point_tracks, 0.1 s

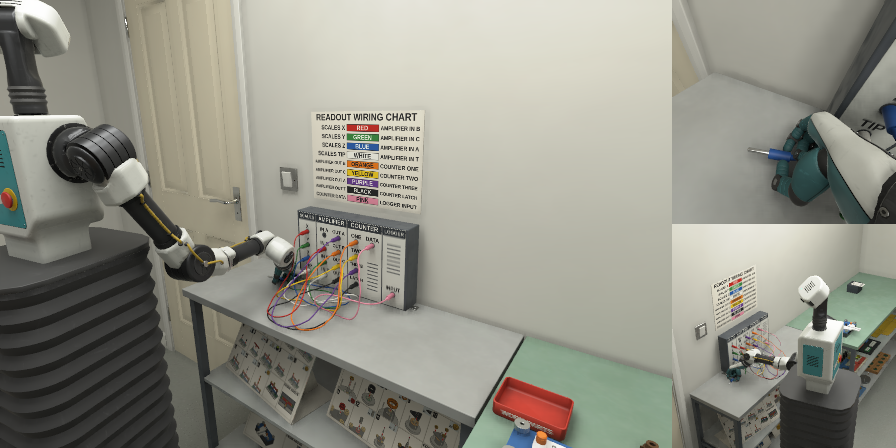R -203 209 1460, -38 79 48, 55 -22 80, 4, tips 17 34 106, 18 61 107, 6 44 74, -10 40 67, -21 39 60. Base. Camera 595, -2 -96 -28
0: (289.8, 256.0, 1.402)
1: (276.6, 282.0, 1.450)
2: (280.9, 279.8, 1.469)
3: (0.017, 0.034, 0.106)
4: (0.018, 0.061, 0.107)
5: (0.006, 0.044, 0.074)
6: (-0.010, 0.040, 0.067)
7: (-0.021, 0.039, 0.060)
base: (0.000, 0.000, 0.000)

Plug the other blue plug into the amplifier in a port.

0: (289.8, 256.6, 1.401)
1: (276.3, 282.6, 1.449)
2: (280.9, 280.3, 1.469)
3: (0.017, 0.033, 0.106)
4: (0.018, 0.059, 0.108)
